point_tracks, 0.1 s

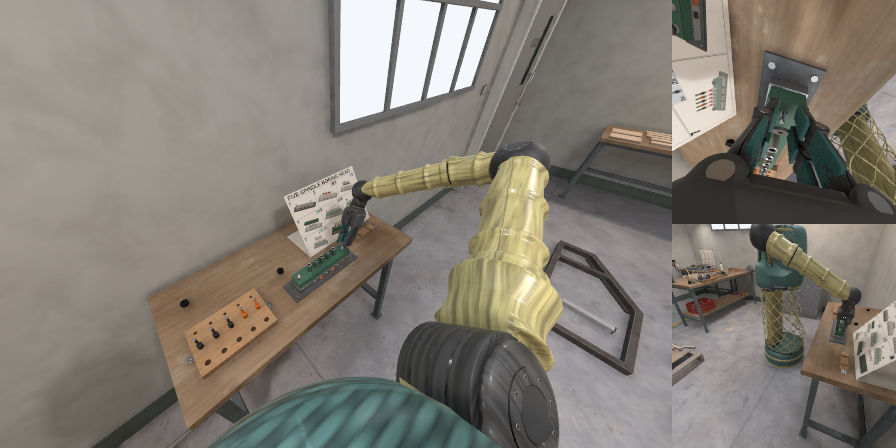R 39 73 977, -29 88 39, 67 47 -57, 22. Base. Camera 1608, 0 -76 -65
0: (352.7, 215.2, 0.930)
1: (340.6, 237.2, 0.989)
2: (347.3, 242.2, 0.965)
base: (0.000, 0.000, 0.000)

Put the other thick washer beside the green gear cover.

0: (347.6, 216.5, 0.909)
1: (340.4, 239.2, 0.975)
2: (343.6, 241.6, 0.963)
